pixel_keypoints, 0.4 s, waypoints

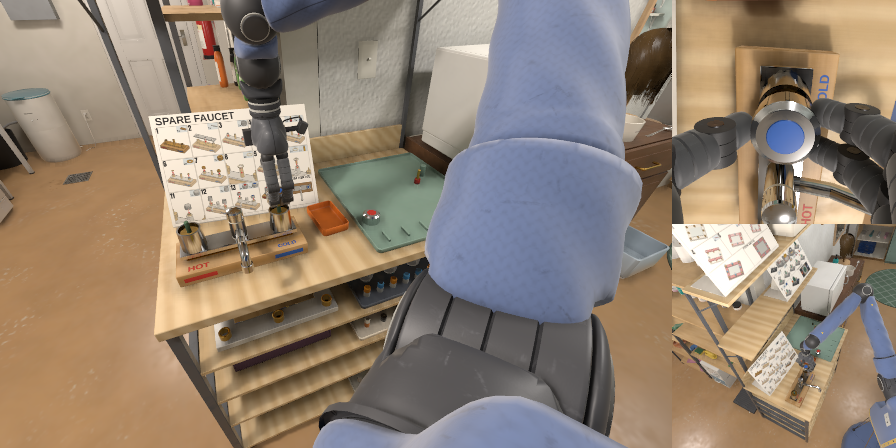R -138 -74 691, 0 79 61, 38 56 -73, 38, tips 0 -32 176, 15 28 178, -15 28 177. Base. Head -56 37. Camera 521, 0 -79 -61

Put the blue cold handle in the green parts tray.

R451361529453429517458441534t500519495i500485495m500487496 B500500500
